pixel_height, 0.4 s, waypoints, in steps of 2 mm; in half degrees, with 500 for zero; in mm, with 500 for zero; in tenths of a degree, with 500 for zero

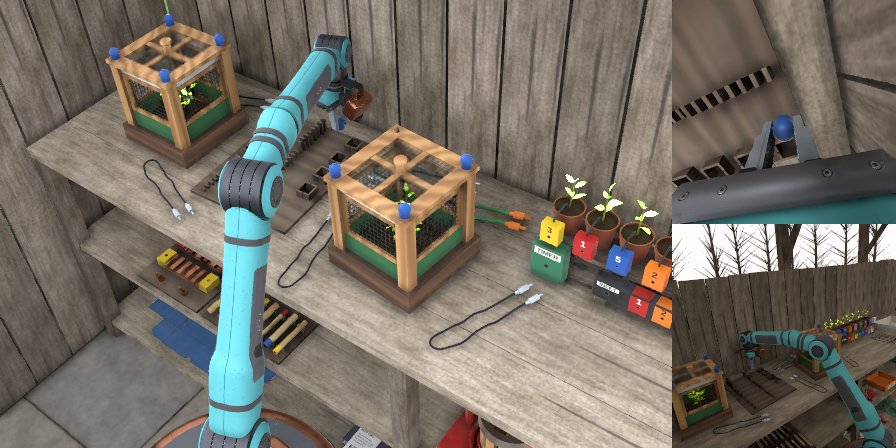R -108 1382 1865, 0 100 0, 71 0 70, 24. Base. Camera 2298, -6 69 73, 100 9 0

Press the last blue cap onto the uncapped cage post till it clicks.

R351102521500500500485 B500500500
